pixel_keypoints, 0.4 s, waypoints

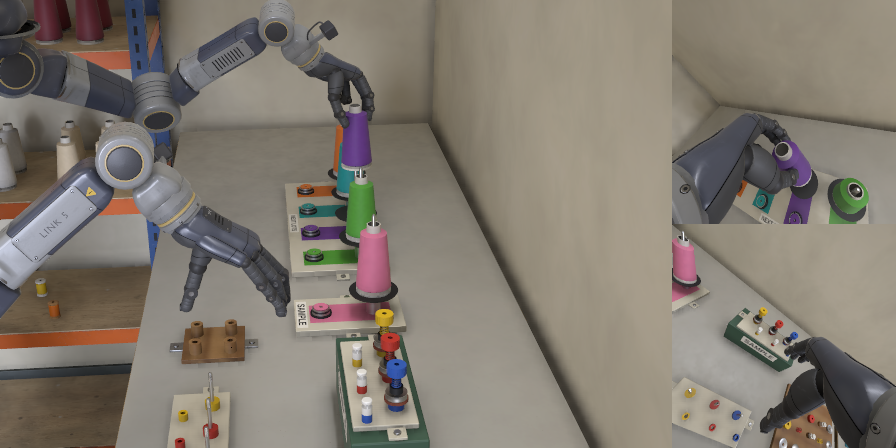R -130 98 1255, 1 91 42, 100 -4 6, 96, tips 15 -12 123, 21 106 124, 4 106 125, -13 107 122, -28 104 102. L 36 -204 1897, 25 95 17, -71 30 -63, 38, tips 15 -20 124, 24 -73 125, 6 -74 125, -10 -42 56, -22 -42 51. Base. Camera 1693, -1 -91 -41

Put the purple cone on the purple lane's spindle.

R392485500t500500500 L502293513510386515525378510t502480495i498511498m500510497r500501501l500500500 B500500500
